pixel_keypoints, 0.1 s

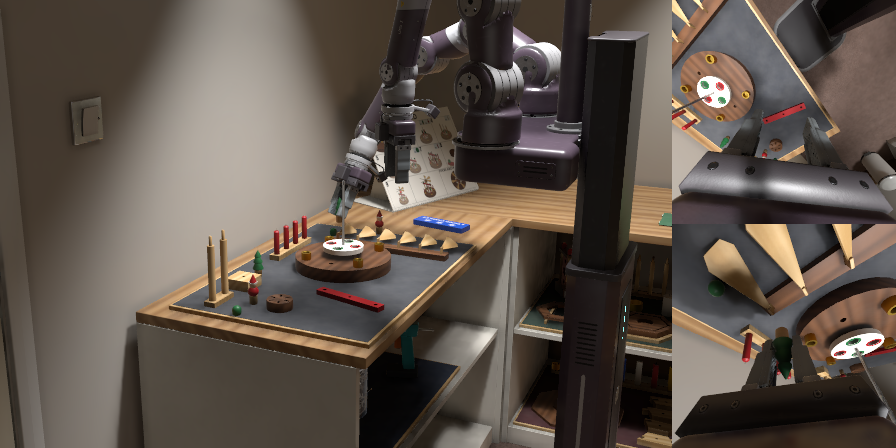R 6 -33 2328, -37 93 -3, 64 23 -73, 25. L 132 -108 1932, 0 96 28, 28 27 -92, 57. Base. Camera 728, 0 -96 -28

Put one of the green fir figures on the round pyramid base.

R518417478502482468509484478 L560343500 B500500500
